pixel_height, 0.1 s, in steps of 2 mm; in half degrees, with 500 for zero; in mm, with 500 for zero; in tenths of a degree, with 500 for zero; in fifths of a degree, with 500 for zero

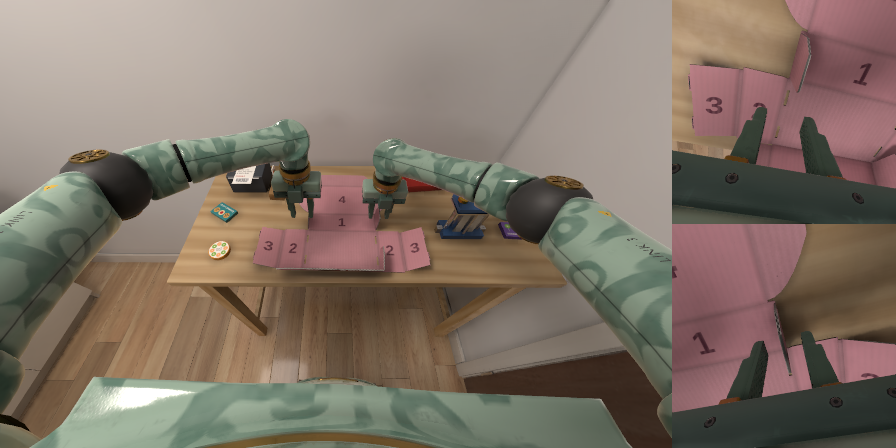R 127 534 439, 1 100 3, 100 -1 -2, 36. L -91 483 402, 0 100 -7, 100 0 -2, 36. Base. Head 2 53. Camera 1409, 0 80 60, 100 0 0

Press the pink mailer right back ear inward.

R378214435500500500465 L301211463 B500500500
